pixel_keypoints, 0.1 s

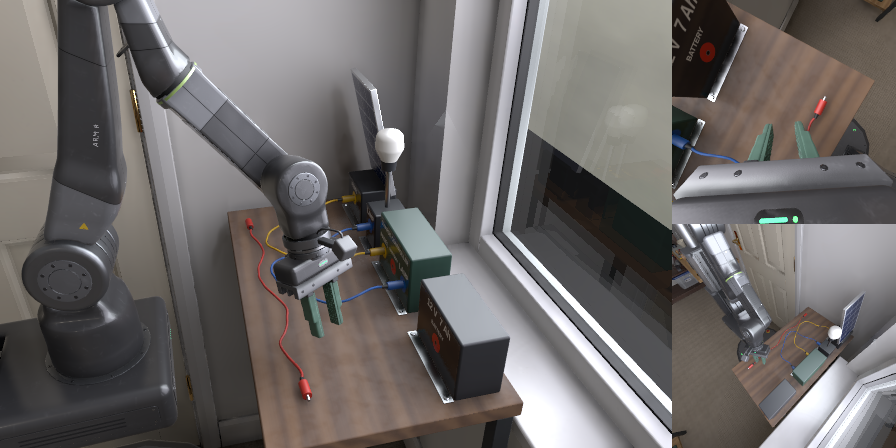R -15 150 890, 19 92 35, -70 38 -61, 30. Camera 1464, -1 -86 -51

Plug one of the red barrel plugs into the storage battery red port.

R463560473491663462460680472
